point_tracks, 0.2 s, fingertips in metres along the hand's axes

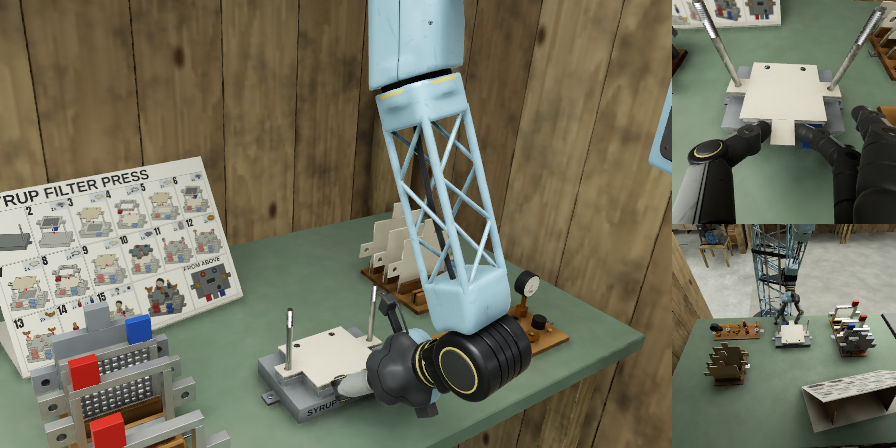R 40 236 882, -45 32 83, 84 -17 52, 30, tips 0 -29 175, 30 96 176, 0 25 177, -30 95 176. Base. Camera 1481, 6 -91 -40
0: (404.4, 368.4, 0.782)
1: (347.6, 381.9, 0.869)
2: (374.3, 371.8, 0.895)
3 thumb: (0.000, -0.029, 0.175)
4 index: (0.030, 0.096, 0.176)
5 middle: (0.000, 0.025, 0.177)
6 ring: (-0.030, 0.095, 0.176)
base: (0.000, 0.000, 0.000)

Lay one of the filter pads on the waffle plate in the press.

0: (406.8, 352.2, 0.772)
1: (347.3, 369.7, 0.856)
2: (378.6, 358.4, 0.886)
3 thumb: (0.000, -0.033, 0.175)
4 index: (0.030, 0.105, 0.171)
5 middle: (0.000, 0.031, 0.177)
6 ring: (-0.030, 0.104, 0.171)
